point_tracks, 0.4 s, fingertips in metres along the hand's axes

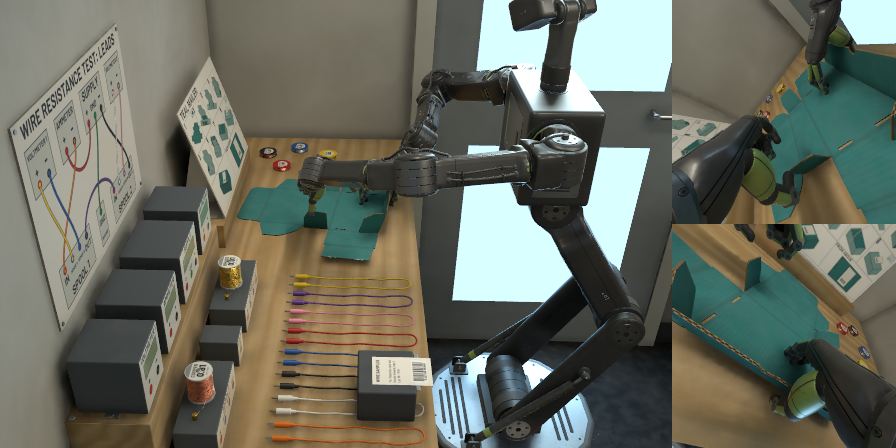R 132 -64 2078, 1 85 53, -99 -7 14, 64, tips 15 21 124, 23 106 124, 6 94 121, -12 107 122, -29 104 102. L -59 -53 1932, -19 69 70, -13 69 -72, 28, tips 16 -17 107, 16 -78 108, 6 -43 75, -10 -40 66, -22 -39 59. Base. Camera 1051, 0 -85 -53
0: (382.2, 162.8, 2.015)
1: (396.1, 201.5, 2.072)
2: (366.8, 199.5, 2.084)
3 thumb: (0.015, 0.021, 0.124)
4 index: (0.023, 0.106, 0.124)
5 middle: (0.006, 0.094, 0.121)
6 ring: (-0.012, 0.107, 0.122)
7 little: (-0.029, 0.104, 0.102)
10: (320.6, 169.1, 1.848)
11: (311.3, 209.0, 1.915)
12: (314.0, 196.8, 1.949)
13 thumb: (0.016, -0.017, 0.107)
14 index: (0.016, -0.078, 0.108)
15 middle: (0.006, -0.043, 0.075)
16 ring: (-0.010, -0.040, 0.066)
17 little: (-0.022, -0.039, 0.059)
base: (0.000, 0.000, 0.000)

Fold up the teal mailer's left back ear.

0: (381.9, 168.4, 2.024)
1: (395.7, 205.8, 2.081)
2: (371.7, 205.5, 2.092)
3 thumb: (0.015, 0.024, 0.124)
4 index: (0.025, 0.103, 0.125)
5 middle: (0.006, 0.091, 0.124)
6 ring: (-0.012, 0.106, 0.122)
7 little: (-0.029, 0.105, 0.102)
10: (330.9, 166.4, 1.835)
11: (326.2, 207.2, 1.903)
12: (324.7, 194.3, 1.936)
15 middle: (0.007, -0.043, 0.074)
16 ring: (-0.010, -0.041, 0.065)
17 little: (-0.021, -0.039, 0.060)
